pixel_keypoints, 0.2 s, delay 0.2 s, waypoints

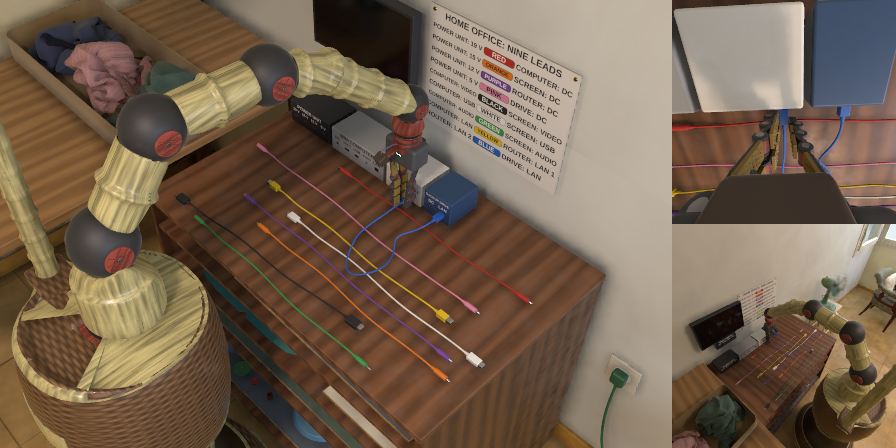R 161 -62 1914, 1 71 71, 67 52 -53, 14. Base. Camera 2063, -2 -70 -71

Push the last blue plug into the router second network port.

R572397502566451501573459503 B500501500
